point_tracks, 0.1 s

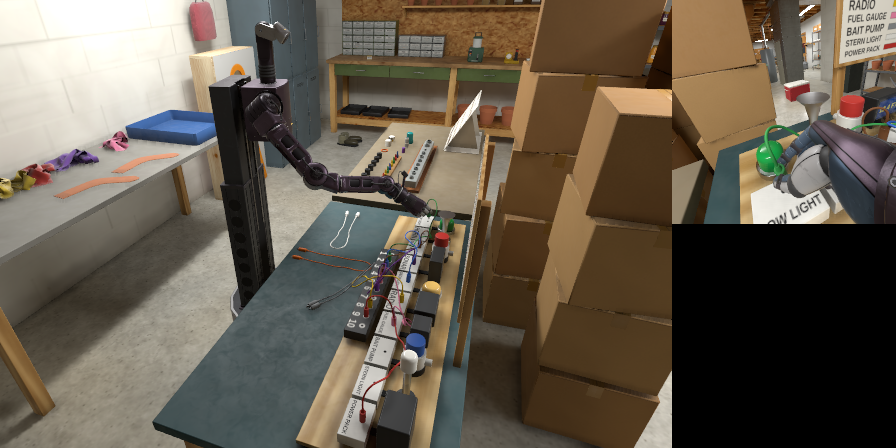R 356 -51 1574, 66 37 65, 51 43 -75, 2, tips 6 29 104, 14 49 106, 6 37 53, -9 36 48, -18 35 43. Base. Camera 838, -2 -87 -50
0: (410.6, 196.9, 1.496)
1: (425.5, 208.6, 1.583)
2: (429.3, 210.9, 1.566)
3: (0.006, 0.029, 0.104)
4: (0.014, 0.049, 0.106)
5: (0.006, 0.037, 0.053)
6: (-0.009, 0.036, 0.048)
7: (-0.018, 0.035, 0.043)
base: (0.000, 0.000, 0.000)

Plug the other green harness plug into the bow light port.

0: (411.0, 197.7, 1.496)
1: (425.8, 209.0, 1.583)
2: (429.3, 211.2, 1.568)
3: (0.010, 0.039, 0.102)
4: (0.015, 0.040, 0.103)
5: (0.006, 0.037, 0.054)
6: (-0.009, 0.036, 0.047)
7: (-0.018, 0.034, 0.044)
